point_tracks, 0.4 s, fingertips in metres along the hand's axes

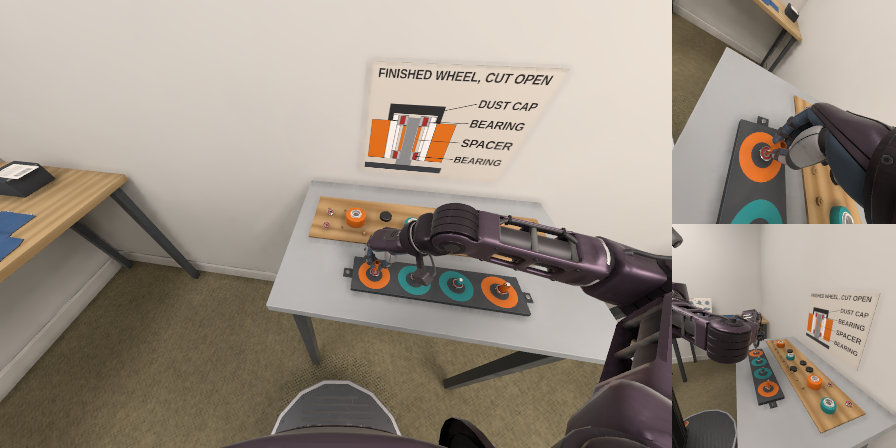R 95 90 505, 0 66 75, -82 -43 38, 4, tips 13 32 104, 21 49 105, 5 48 105, -8 36 47, -18 35 42. Base. Camera 1361, 0 -66 -75
0: (386.1, 228.4, 0.416)
1: (381.9, 265.3, 0.501)
2: (372.5, 260.1, 0.510)
3 thumb: (0.013, 0.032, 0.104)
4 index: (0.021, 0.049, 0.105)
5 middle: (0.005, 0.048, 0.105)
6 ring: (-0.008, 0.036, 0.047)
7 little: (-0.018, 0.035, 0.042)
base: (0.000, 0.000, 0.000)

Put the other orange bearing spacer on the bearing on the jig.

0: (384.3, 235.6, 0.431)
1: (379.8, 269.8, 0.517)
2: (372.2, 265.4, 0.525)
3 thumb: (0.014, 0.046, 0.099)
4 index: (0.018, 0.040, 0.102)
5 middle: (0.005, 0.042, 0.102)
7 little: (-0.018, 0.035, 0.043)
